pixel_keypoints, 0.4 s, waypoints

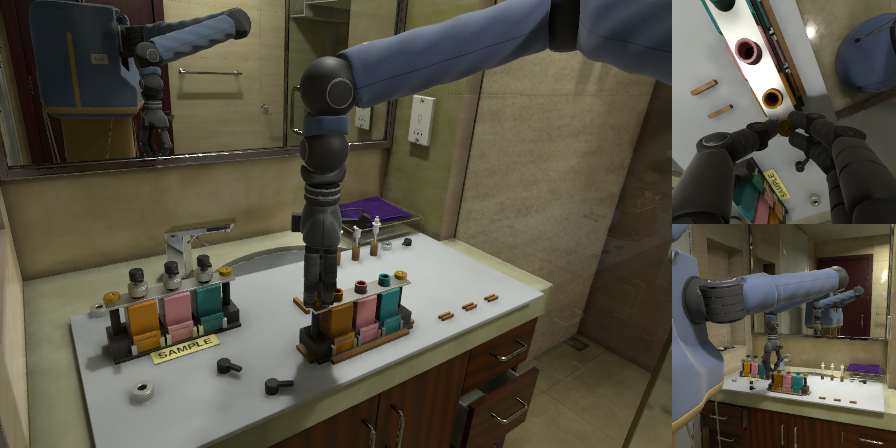R -34 125 790, -6 93 37, 10 37 -92, 10, tips 0 -17 175, 15 14 177, -15 17 177. Base. Camera 1348, 6 -93 -37

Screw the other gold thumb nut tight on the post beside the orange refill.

R483510499480596493481605505t500499500i500501500m500501500 B500500500
